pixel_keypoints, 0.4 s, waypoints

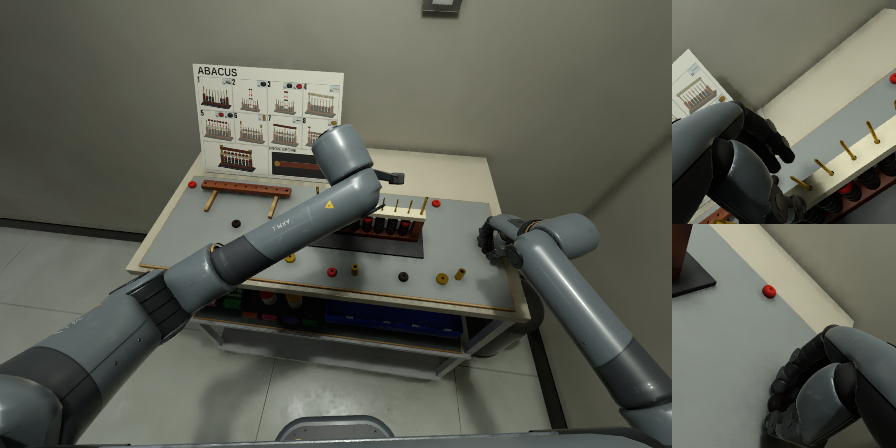R 372 59 723, 1 61 80, -6 -79 60, 17, tips 16 29 124, 25 62 125, 6 62 125, -13 40 66. L 43 -67 652, 1 60 80, -15 79 -59, 34, tips 16 -21 123, 26 -71 125, 6 -72 125, -13 -41 61. Camera 635, 0 -62 -79

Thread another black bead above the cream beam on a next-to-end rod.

R671491505651542510648531498t501508498i500498499m500496499r500500495 L472363475474449474479419482t500500500i500500500m500500500r500501505
